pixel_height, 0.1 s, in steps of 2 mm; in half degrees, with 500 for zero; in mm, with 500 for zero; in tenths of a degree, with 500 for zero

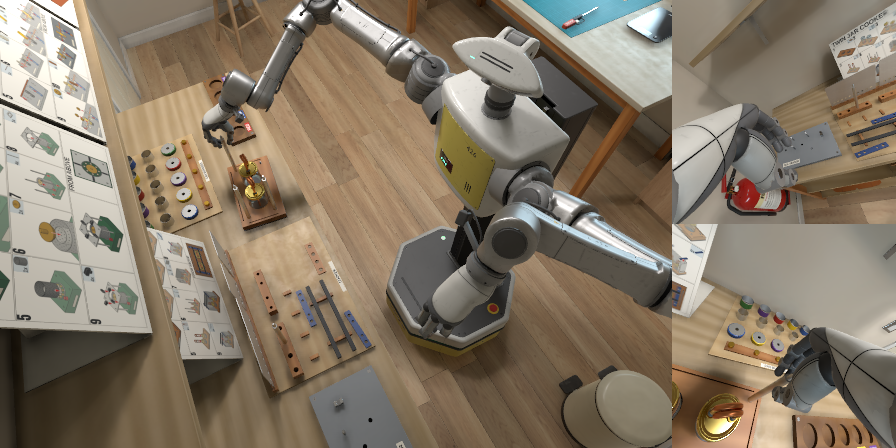R -455 1030 956, 1 100 2, -100 1 -8, 15, tips 16 34 134, 26 65 135, 7 67 135, -11 46 63. L 131 806 274, 0 100 0, 76 0 65, 35, tips 14 -25 134, 26 -77 136, 7 -77 135, -11 -43 71. Base. Camera 2061, -7 85 52, 100 8 0

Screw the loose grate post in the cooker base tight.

R222141516498456501502t500499500i500502500m500500500r500499506 L439315627500500500499t499500500i500501500r500500500 B500500500
